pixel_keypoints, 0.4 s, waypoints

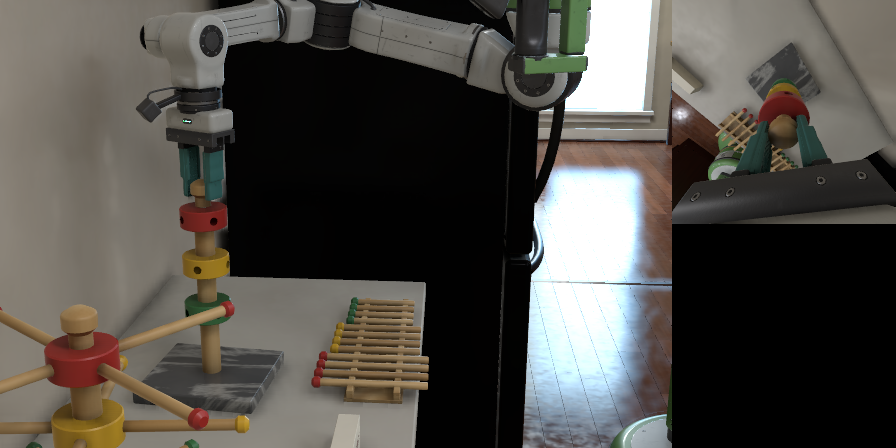R -202 -53 1452, 1 96 28, -81 -16 57, 34. Base. Camera 671, -1 -96 -28

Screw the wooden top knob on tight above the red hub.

R363329499366447503367443496 B500500500
